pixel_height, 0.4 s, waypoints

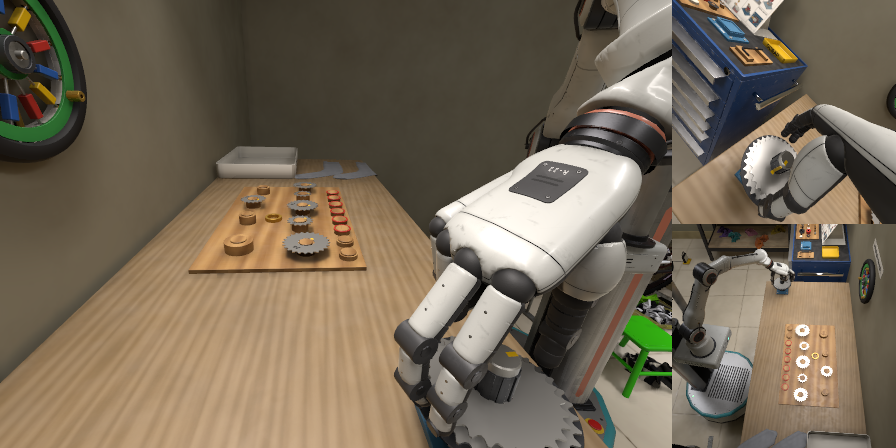R 148 217 192, -1 100 -1, -92 -1 -39, 119, tips 21 -4 176, 34 137 178, 9 136 178, -14 58 82, -31 58 74. Base. Camera 319, 1 39 92, 100 -3 0

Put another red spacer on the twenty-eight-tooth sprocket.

R497362111500500500501t500501500i500499500m500500500r500499510l502497511 B500500500
